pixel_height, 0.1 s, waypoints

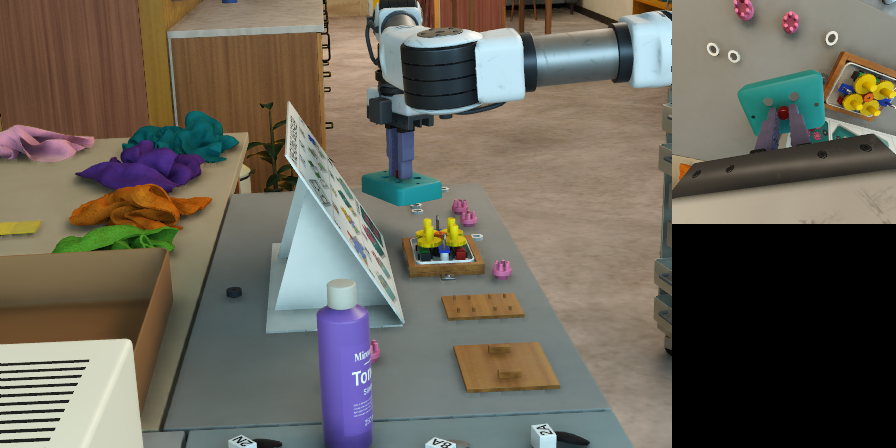R 82 395 1585, -1 100 1, 52 1 -85, 15. Base. Camera 497, -1 29 96, 100 4 0

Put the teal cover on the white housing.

R432165132499548499494 B500501500
